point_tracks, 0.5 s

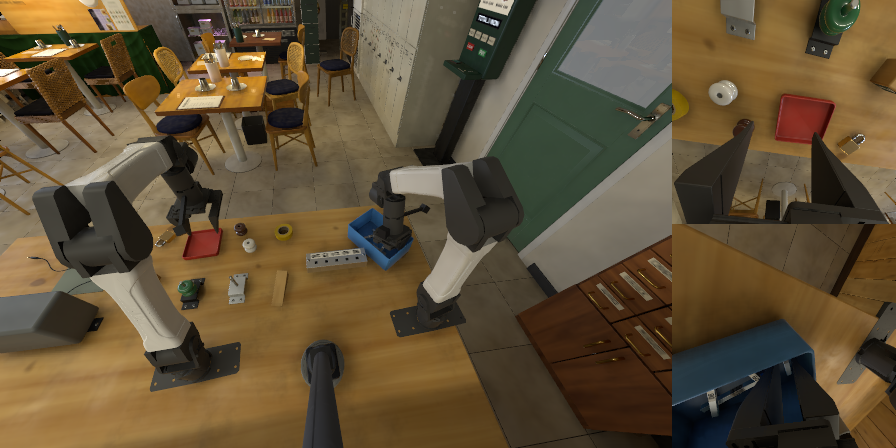R 207 75 725, 8 84 53, 63 37 -68, 16. L -396 21 665, -3 62 78, -99 9 -11, 75. Camera 641, 0 -64 -77
0: (401.8, 213.9, 0.661)
1: (394.4, 243.6, 0.737)
2: (403.6, 248.6, 0.712)
10: (181.4, 201.9, 0.572)
11: (184.8, 231.5, 0.660)
12: (218.5, 228.7, 0.670)

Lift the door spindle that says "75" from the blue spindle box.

0: (400.9, 218.0, 0.672)
1: (393.6, 247.1, 0.747)
2: (402.8, 252.0, 0.722)
